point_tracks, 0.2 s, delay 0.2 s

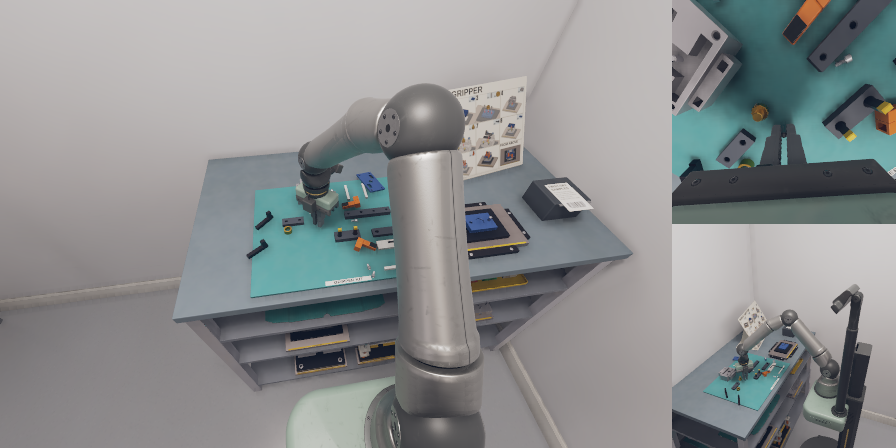R -51 -8 838, 0 66 75, 83 42 -36, 7. Base. Head -9 49. Camera 660, 0 -66 -75
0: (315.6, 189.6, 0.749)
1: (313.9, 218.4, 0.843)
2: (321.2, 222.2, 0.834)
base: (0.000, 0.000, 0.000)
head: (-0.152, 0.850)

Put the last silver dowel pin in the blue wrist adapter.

0: (315.3, 183.2, 0.732)
1: (314.4, 213.8, 0.825)
2: (320.0, 216.6, 0.818)
head: (-0.154, 0.849)
